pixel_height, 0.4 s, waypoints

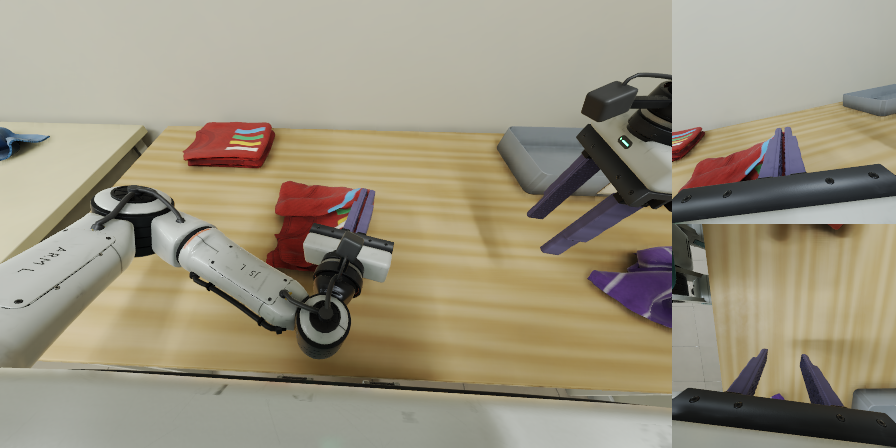R 336 294 215, 0 100 0, 20 0 98, 60. L 61 326 313, 30 12 95, 95 -2 -30, 5. Base. Head 3 53. Camera 436, 0 80 61, 100 0 0

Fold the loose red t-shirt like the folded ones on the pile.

R546227142500500500500 L376206092497505507495 B500500500 E500499
